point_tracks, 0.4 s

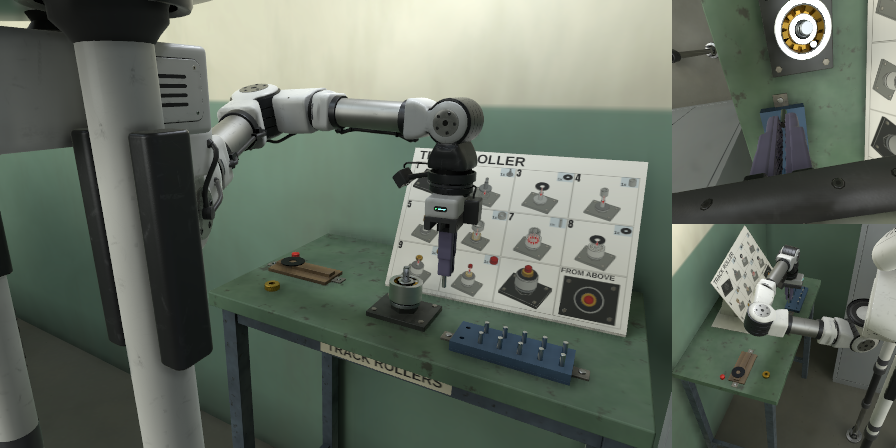R 173 67 712, 1 96 29, 46 -26 85, 5. Base. Camera 387, 0 -96 -29
0: (449.8, 190.8, 0.678)
1: (443.1, 268.1, 0.701)
2: (447.1, 262.6, 0.723)
base: (0.000, 0.000, 0.000)

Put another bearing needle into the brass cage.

0: (420.8, 190.3, 0.737)
1: (415.9, 261.1, 0.763)
2: (419.4, 257.2, 0.780)
